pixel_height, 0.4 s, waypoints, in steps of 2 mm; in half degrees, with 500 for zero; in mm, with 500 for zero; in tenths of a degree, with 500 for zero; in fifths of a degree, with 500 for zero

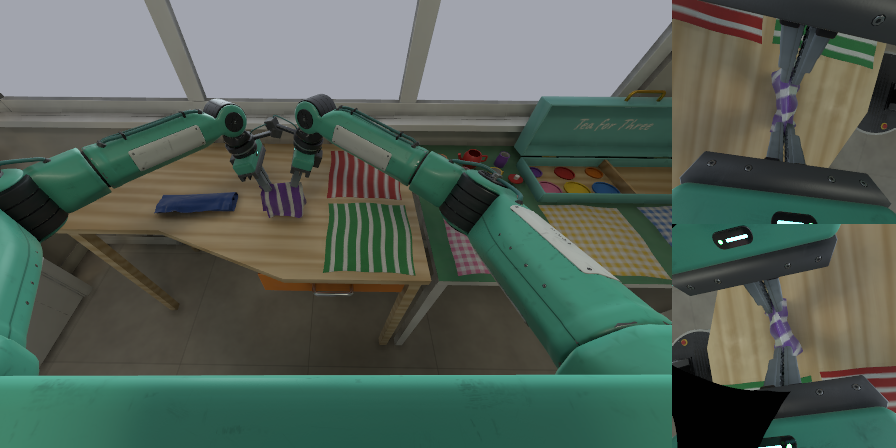R -112 511 544, -34 94 -1, 0 1 100, 3. L -190 524 540, 24 97 0, 0 0 -100, 4. Base. Head 0 52. Camera 1395, 0 79 61, 100 0 0

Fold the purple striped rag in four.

R293188435500498500499 L265192429500499500497 B500500500 E499500
